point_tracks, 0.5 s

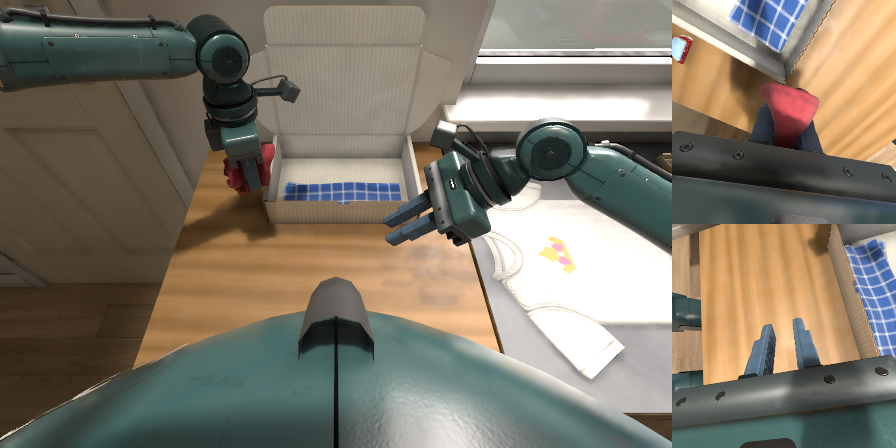R 85 7 477, -70 43 57, 1 -79 61, 22. L -140 -79 555, 0 61 79, 30 76 -58, 19. Base. Head 0 53. Camera 529, 0 -60 -80
0: (471.4, 187.2, 0.409)
1: (395.3, 239.7, 0.464)
2: (392.3, 216.6, 0.490)
10: (234.4, 114.3, 0.459)
11: (253.7, 184.1, 0.543)
12: (250.3, 168.5, 0.566)
base: (0.000, 0.000, 0.000)
head: (0.000, 0.923)

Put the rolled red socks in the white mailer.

0: (471.4, 187.3, 0.408)
1: (395.3, 239.8, 0.464)
2: (392.3, 216.7, 0.489)
10: (234.3, 114.5, 0.459)
11: (253.7, 184.0, 0.544)
12: (250.4, 168.9, 0.565)
base: (0.010, -0.018, -0.002)
